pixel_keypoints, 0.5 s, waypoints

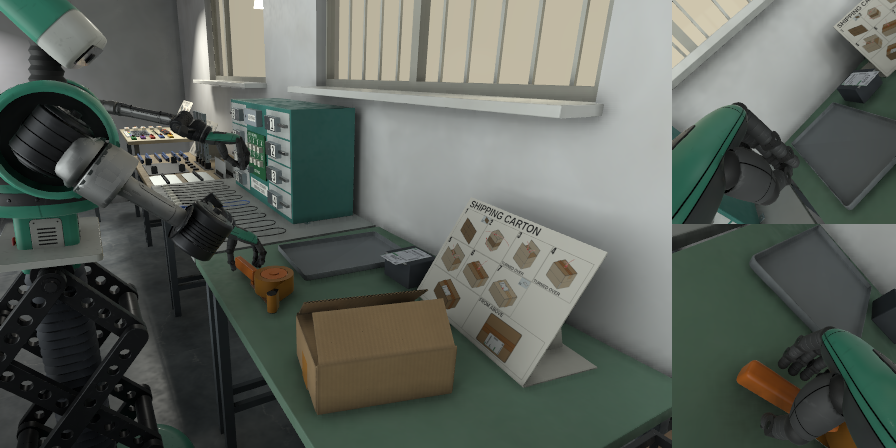R -273 119 1346, -2 95 30, 82 -15 55, 52, tips 15 13 124, 21 81 126, 4 81 125, -12 81 122, -27 83 109. L -295 -181 1415, 41 86 30, -91 41 7, 0, tips 12 -43 121, 22 -49 125, 4 -51 126, -13 -51 122, -28 -53 110. Base. Camera 574, 1 -95 -31

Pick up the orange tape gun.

R407513505399574508418567504t500500500i500500500m500500500r500500500l500500500 L387360500402415500410409500t500500500i500501500m500501499r500500500 B500500500
